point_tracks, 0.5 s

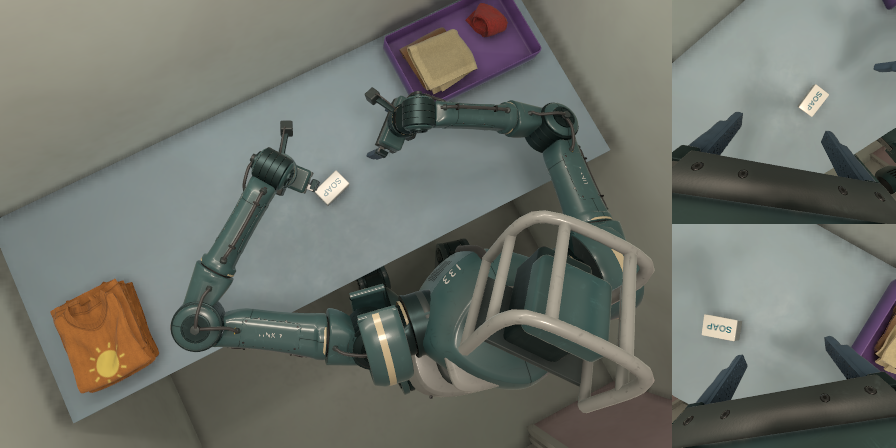R 107 -215 1155, -26 -1 97, 37 -92 9, 108. L -101 -108 1077, 5 -5 100, 92 38 -3, 110. Base. Camera 2061, 0 -13 -99
0: (400.0, 121.7, 1.039)
1: (370.4, 156.3, 1.149)
2: (390.3, 107.0, 1.161)
10: (280.0, 170.8, 0.957)
11: (316.2, 185.1, 1.075)
12: (261.6, 162.7, 1.078)
base: (0.000, 0.000, 0.000)

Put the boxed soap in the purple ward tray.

0: (373.9, 154.7, 1.055)
1: (341.3, 180.6, 1.163)
2: (371.5, 137.6, 1.178)
10: (241.4, 211.6, 0.944)
11: (282.9, 216.6, 1.063)
12: (224.0, 206.5, 1.065)
